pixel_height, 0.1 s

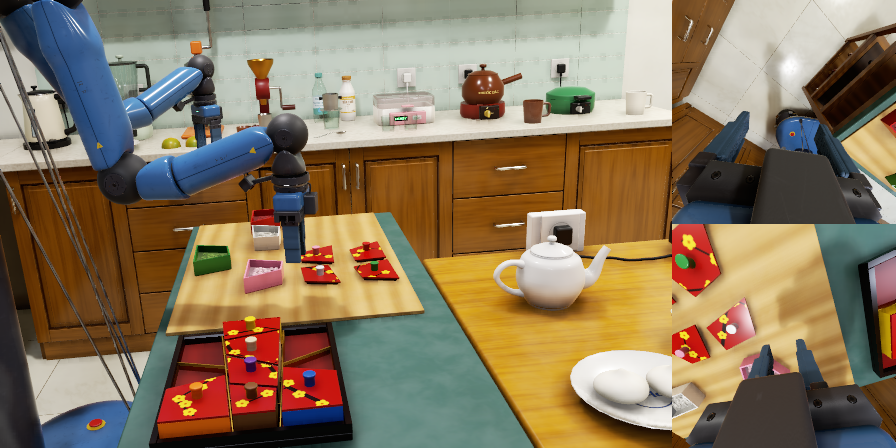R -98 433 1188, 0 100 -1, -15 -1 -99, 34. L -385 364 1917, 0 100 0, 57 0 -82, 94. Base. Camera 531, -2 31 95, 100 5 0

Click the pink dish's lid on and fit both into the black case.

R302240098501529499501 L208146168 B500500500
